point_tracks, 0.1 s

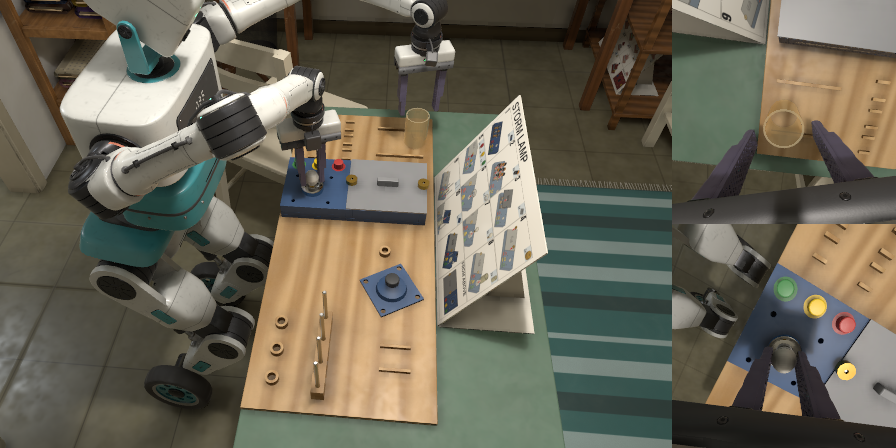R -55 -107 1339, 1 64 77, 96 -22 16, 31. L 204 -289 1445, 2 64 77, -98 15 -10, 75. Base. Camera 1049, -2 -64 -77
0: (308.2, 136.6, 1.247)
1: (299.8, 178.4, 1.335)
2: (321.6, 173.9, 1.343)
10: (422.4, 64.4, 1.353)
11: (399.0, 108.2, 1.441)
12: (436.3, 103.3, 1.450)
base: (0.000, 0.000, 0.000)

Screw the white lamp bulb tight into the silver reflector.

0: (308.2, 136.7, 1.246)
1: (300.6, 177.9, 1.336)
2: (320.9, 174.5, 1.342)
10: (422.3, 64.3, 1.353)
11: (399.0, 108.2, 1.441)
12: (436.3, 103.3, 1.450)
